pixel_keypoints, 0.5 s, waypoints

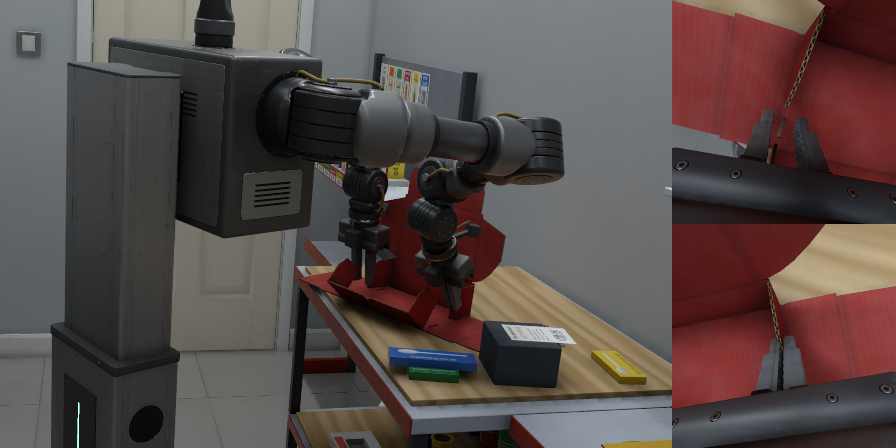R 238 159 1765, 27 80 54, 71 22 -67, 3. L 59 114 1897, -1 95 31, 71 22 -66, 25. Base. Camera 599, 8 -97 -23

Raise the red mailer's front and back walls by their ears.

R604548502611615500618619503 L520456481538543480498531483 B500500500
